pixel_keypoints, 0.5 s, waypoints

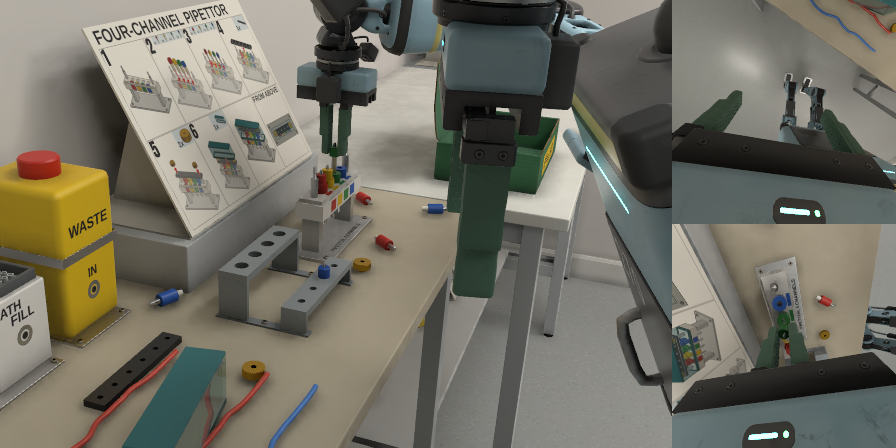R -2 -120 1228, -3 92 39, 93 17 -31, 14. L 78 3 467, -4 92 38, 10 -37 92, 110. Base. Camera 502, 4 -92 -38

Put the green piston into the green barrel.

R500271502491385500503389503 L654194500 B500500500
